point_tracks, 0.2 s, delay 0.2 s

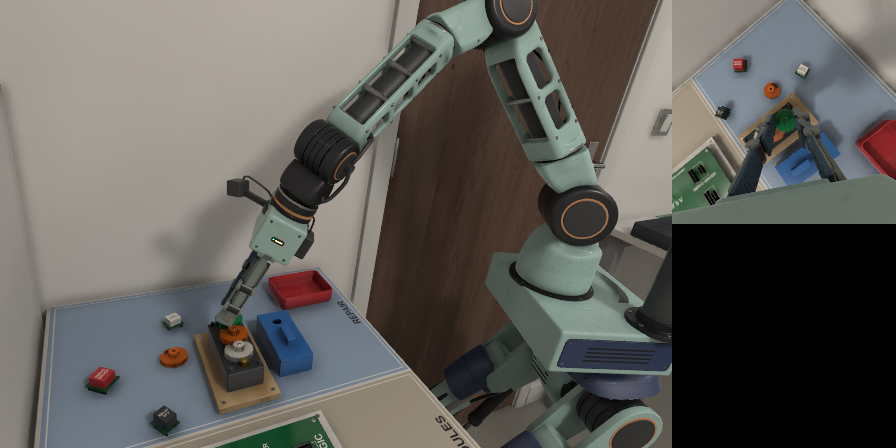R -160 123 693, -53 79 32, -5 -41 91, 32. Camera 504, 11 -91 -40
0: (268.3, 243.1, 0.654)
1: (228.0, 313.0, 0.669)
2: (233.5, 293.9, 0.716)

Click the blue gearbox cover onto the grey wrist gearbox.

0: (273.5, 229.3, 0.648)
1: (233.2, 300.9, 0.662)
2: (237.2, 282.3, 0.709)
